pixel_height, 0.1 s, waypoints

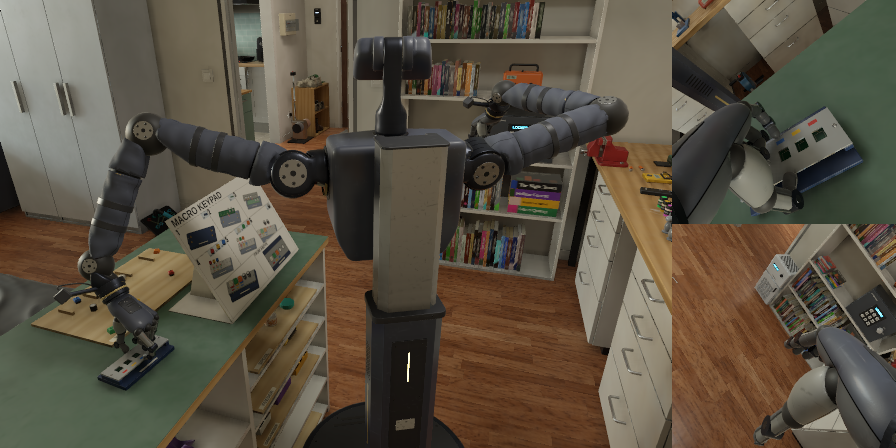R 458 425 1522, 0 100 0, -14 0 99, 96, tips 15 -12 123, 21 106 124, 4 106 125, -13 107 122, -28 104 102. L -456 693 839, -4 99 -10, -91 1 42, 29, tips 17 -18 107, 16 -78 108, 6 -45 63, -10 -43 56, -22 -42 51. Base. Camera 714, -1 41 91, 100 2 0

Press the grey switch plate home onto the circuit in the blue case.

R477148290 L137358014501499500485t498488496i502513496m500500501r501500501l500500500 B501500500
